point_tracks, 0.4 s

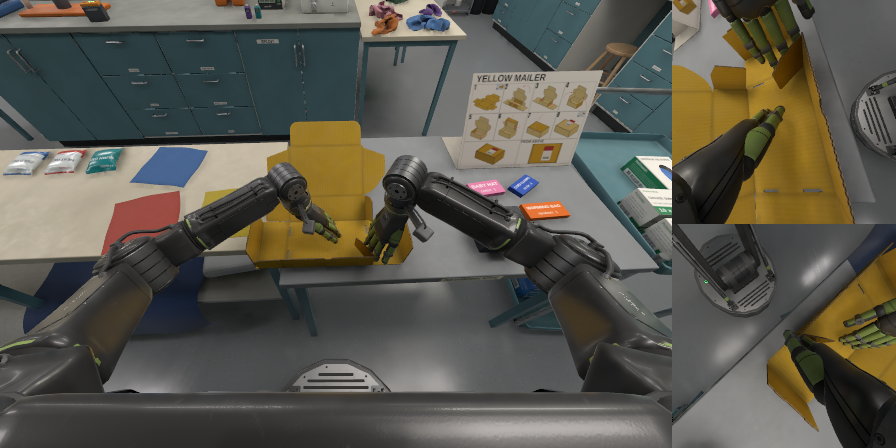R 179 40 636, 65 30 69, -73 50 47, 27, tips 55 104 74, 29 138 103, 2 153 103, -23 147 95, -39 121 87. L -84 46 695, -39 66 65, -82 8 -57, 27, tips 56 -104 74, 27 -143 97, 1 -148 108, -18 -145 97, -40 -123 85. Base. Head 0 54. Camera 1430, 0 -59 -81
0: (381.2, 224.8, 0.553)
1: (414.3, 234.5, 0.625)
2: (398.4, 243.2, 0.647)
3: (0.055, 0.104, 0.074)
4: (0.029, 0.138, 0.103)
5: (0.002, 0.153, 0.103)
6: (-0.023, 0.147, 0.095)
7: (-0.039, 0.121, 0.087)
10: (319.8, 209.8, 0.618)
11: (296.9, 240.8, 0.682)
12: (312.0, 238.9, 0.709)
13: (0.056, -0.104, 0.074)
14: (0.027, -0.143, 0.097)
15: (0.001, -0.148, 0.108)
16: (-0.018, -0.145, 0.097)
17: (-0.040, -0.123, 0.085)
base: (0.000, 0.000, 0.000)
head: (-0.001, 0.944)

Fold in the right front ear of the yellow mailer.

0: (381.9, 221.6, 0.560)
1: (414.8, 231.3, 0.633)
2: (397.2, 240.8, 0.656)
4: (0.025, 0.145, 0.095)
5: (0.004, 0.155, 0.100)
6: (-0.018, 0.145, 0.097)
7: (-0.039, 0.123, 0.086)
10: (321.4, 214.6, 0.632)
11: (296.1, 244.8, 0.688)
12: (310.4, 244.0, 0.716)
15: (0.013, -0.147, 0.109)
17: (-0.041, -0.123, 0.085)
